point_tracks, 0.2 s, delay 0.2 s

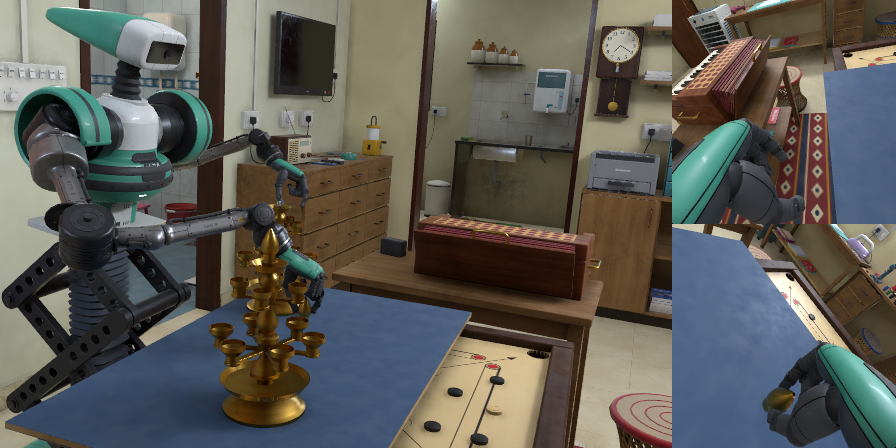R -67 177 1421, -5 98 20, 100 3 8, 12, tips 15 28 124, 15 66 125, 7 45 63, -10 42 56, -22 42 51. L -128 -62 1956, -2 98 -17, -100 -4 -8, 28, tips 15 -17 124, 15 -76 126, 7 -43 74, -10 -40 66, -22 -39 60. Base. Camera 581, 6 -98 -20
0: (305.7, 251.4, 1.397)
1: (295.9, 306.0, 1.420)
2: (311.0, 306.4, 1.422)
3: (0.015, 0.028, 0.124)
4: (0.015, 0.066, 0.125)
5: (0.007, 0.045, 0.063)
6: (-0.010, 0.042, 0.056)
7: (-0.022, 0.042, 0.051)
10: (292.5, 161.9, 1.977)
11: (282.8, 201.4, 1.954)
12: (299.3, 202.0, 1.958)
13: (0.015, -0.017, 0.124)
14: (0.015, -0.076, 0.126)
15: (0.007, -0.043, 0.074)
16: (-0.010, -0.040, 0.066)
17: (-0.022, -0.039, 0.060)
base: (0.000, 0.000, 0.000)

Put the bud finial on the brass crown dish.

0: (306.5, 249.4, 1.396)
1: (299.3, 304.1, 1.419)
2: (308.7, 304.4, 1.421)
3: (0.016, 0.044, 0.119)
4: (0.017, 0.050, 0.121)
6: (-0.011, 0.042, 0.056)
7: (-0.021, 0.041, 0.051)
10: (292.5, 160.8, 1.976)
11: (282.7, 200.3, 1.954)
12: (299.4, 200.9, 1.958)
14: (0.015, -0.076, 0.125)
15: (0.007, -0.044, 0.073)
17: (-0.021, -0.039, 0.059)
